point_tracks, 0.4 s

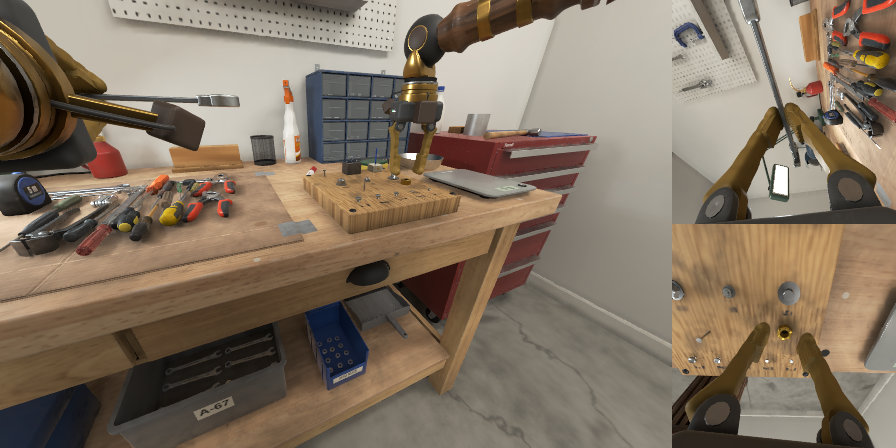R 151 -121 475, -1 89 45, 98 -7 16, 36. L -231 -117 206, -44 -40 80, -1 90 45, 4. Camera 172, 1 -90 -44
0: (416.0, 101.4, 0.421)
1: (393.7, 166.1, 0.470)
2: (418.4, 165.4, 0.479)
10: (-25.6, 82.9, 0.110)
11: (90.6, 110.0, 0.211)
12: (78.0, 80.3, 0.201)

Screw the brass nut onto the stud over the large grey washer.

0: (416.0, 107.5, 0.425)
1: (394.4, 171.0, 0.474)
2: (417.8, 170.5, 0.482)
10: (-26.1, 82.3, 0.110)
11: (89.4, 107.4, 0.211)
12: (78.8, 82.4, 0.202)
